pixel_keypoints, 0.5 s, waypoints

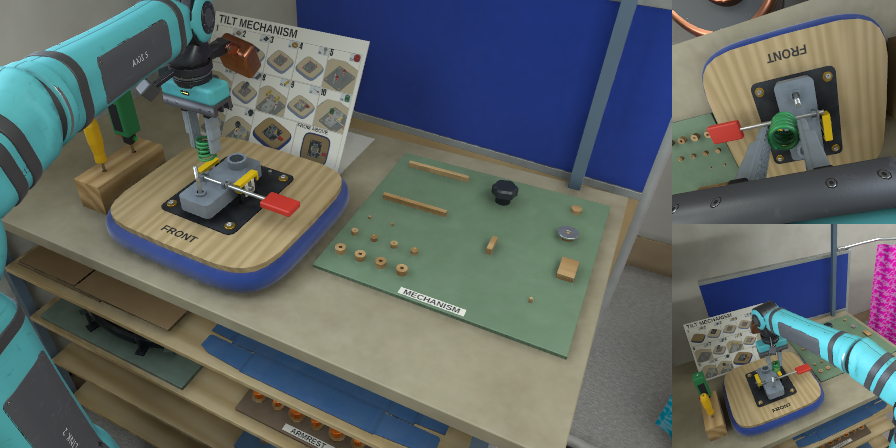R -231 -143 1024, 2 78 62, -86 -30 41, 32. Base. Camera 739, -1 -78 -63

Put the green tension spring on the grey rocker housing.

R344287505366386506345376503 B500500500
